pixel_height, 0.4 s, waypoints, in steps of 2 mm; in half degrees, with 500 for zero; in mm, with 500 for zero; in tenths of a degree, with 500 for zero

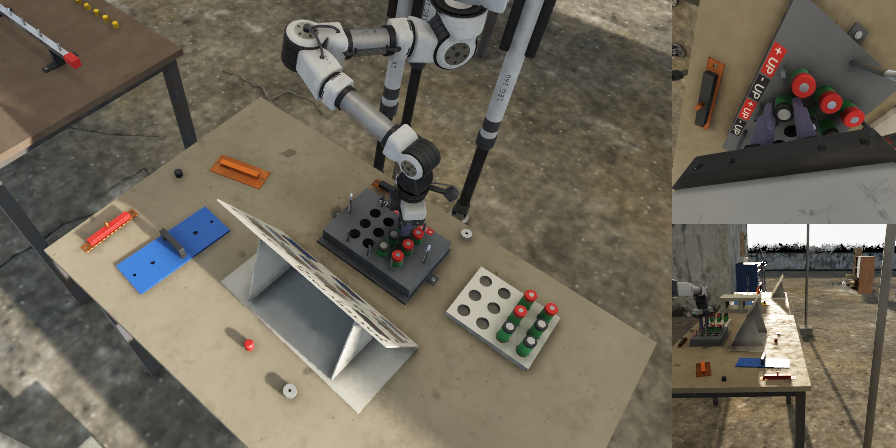R 189 974 703, 0 100 0, 10 0 -100, 25. Base. Camera 1839, 3 81 58, 100 -3 0

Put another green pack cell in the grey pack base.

R403223436500500500515 B500500500
